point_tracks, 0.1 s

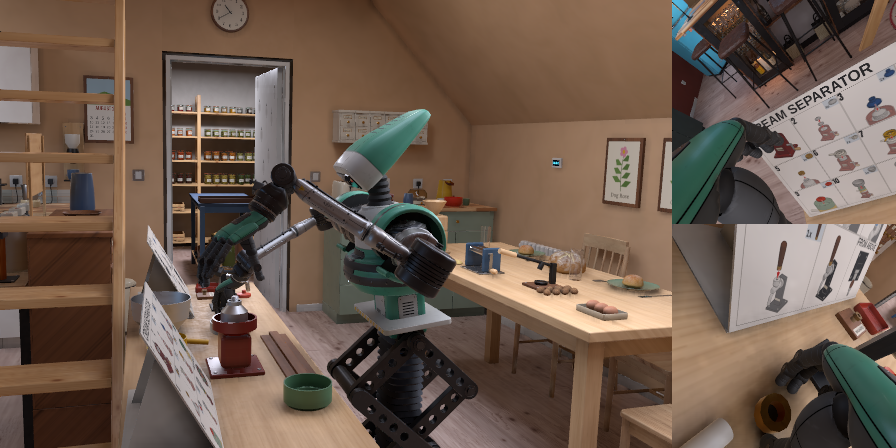R -380 303 2197, -3 99 13, -71 -11 69, 50, tips 15 15 124, 24 80 125, 6 80 125, -10 40 66, -22 39 59. L -207 106 1278, -2 99 12, 89 -4 45, 96, tips 15 12 123, 21 -106 124, 4 -106 125, -13 -107 122, -28 -104 102. Base. Camera 598, 2 -99 -12
0: (224.1, 277.4, 2.182)
1: (229.9, 314.0, 2.173)
2: (217.8, 309.8, 2.221)
3: (0.015, 0.015, 0.124)
4: (0.024, 0.080, 0.125)
5: (0.006, 0.080, 0.125)
6: (-0.010, 0.040, 0.066)
7: (-0.022, 0.039, 0.059)
10: (231.1, 216.4, 1.263)
11: (258.6, 274.3, 1.304)
12: (202.3, 278.6, 1.252)
13: (0.015, 0.012, 0.123)
14: (0.021, -0.106, 0.124)
15: (0.004, -0.106, 0.125)
16: (-0.013, -0.107, 0.122)
17: (-0.028, -0.104, 0.102)
base: (0.000, 0.000, 0.000)

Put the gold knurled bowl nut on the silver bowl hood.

0: (224.6, 277.8, 2.177)
1: (230.5, 314.5, 2.168)
2: (218.3, 310.2, 2.217)
6: (-0.010, 0.040, 0.065)
7: (-0.021, 0.039, 0.059)
10: (231.0, 216.4, 1.263)
11: (258.5, 274.3, 1.305)
12: (202.2, 278.6, 1.252)
